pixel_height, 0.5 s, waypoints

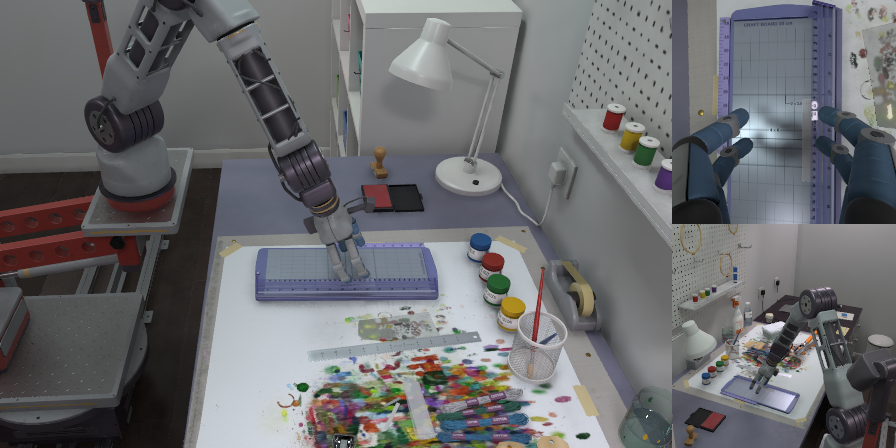R 48 805 960, 38 92 8, 6 6 -100, 73, tips 18 -44 147, 18 45 147, -18 44 146, -18 -45 146. Base. Camera 853, 1 60 80, 100 -2 0

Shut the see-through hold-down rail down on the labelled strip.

R353259042500500500501t500500500i500500500m500500501r500500500 B500500500
